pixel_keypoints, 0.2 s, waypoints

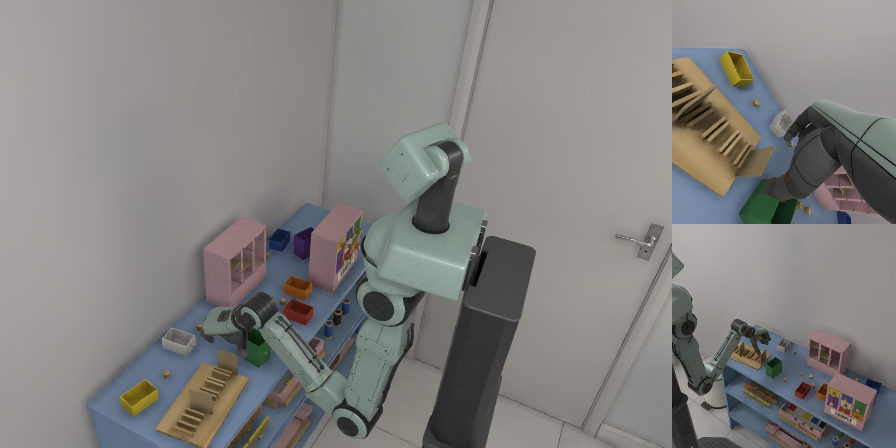R -303 329 1671, 2 59 81, -95 -24 20, 49, tips 19 10 149, 19 103 150, 8 52 89, -14 49 79. Base. Camera 1375, 8 -82 -57

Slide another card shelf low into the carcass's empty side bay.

R382652504402687503378675505t500500500i500500500m500500500r500500500
